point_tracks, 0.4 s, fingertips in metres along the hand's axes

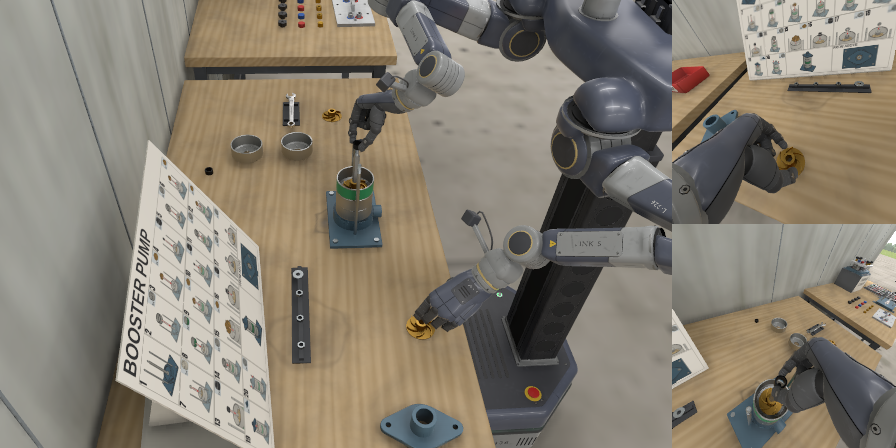R 47 -175 1219, -34 81 48, -57 -59 58, 8, tips 15 30 124, 16 61 126, 6 44 66, -10 42 59, -21 41 53. L 181 167 1126, -26 43 86, 78 -43 45, 19, tips 15 -23 125, 15 -70 125, 6 -44 74, -10 -40 66, -21 -39 59. Base. Camera 959, 2 -71 -70
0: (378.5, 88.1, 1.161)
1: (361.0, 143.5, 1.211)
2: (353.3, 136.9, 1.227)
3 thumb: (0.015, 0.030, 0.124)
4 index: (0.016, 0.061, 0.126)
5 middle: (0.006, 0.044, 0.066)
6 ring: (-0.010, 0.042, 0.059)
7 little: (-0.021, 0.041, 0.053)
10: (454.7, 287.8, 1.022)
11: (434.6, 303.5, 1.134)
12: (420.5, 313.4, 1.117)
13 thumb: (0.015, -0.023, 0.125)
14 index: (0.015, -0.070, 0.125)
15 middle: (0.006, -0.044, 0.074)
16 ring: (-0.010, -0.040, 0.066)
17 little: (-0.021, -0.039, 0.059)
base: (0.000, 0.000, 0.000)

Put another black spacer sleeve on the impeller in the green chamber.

0: (376.7, 107.8, 1.193)
1: (358.7, 160.0, 1.246)
2: (353.3, 155.2, 1.257)
3 thumb: (0.016, 0.037, 0.123)
4 index: (0.016, 0.054, 0.124)
6 ring: (-0.010, 0.041, 0.058)
10: (454.6, 287.7, 1.022)
11: (434.4, 303.4, 1.135)
12: (420.4, 313.3, 1.117)
13 thumb: (0.015, -0.022, 0.124)
15 middle: (0.006, -0.043, 0.074)
